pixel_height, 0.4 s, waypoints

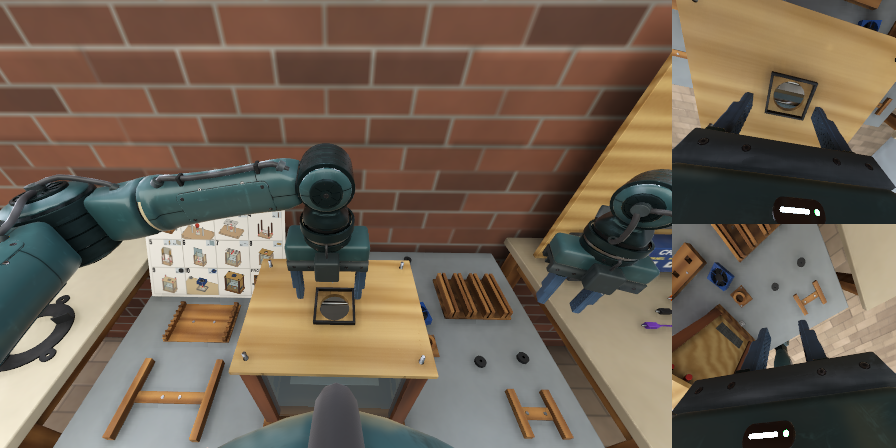R 384 394 267, 0 100 0, 93 0 -38, 40. L -11 362 264, 0 100 0, 100 0 -1, 82. Base. Head 0 40. Camera 711, 0 64 77, 100 0 0

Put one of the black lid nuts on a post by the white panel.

R507332164500462500500 L240284364500469500500 B500500500 E500500
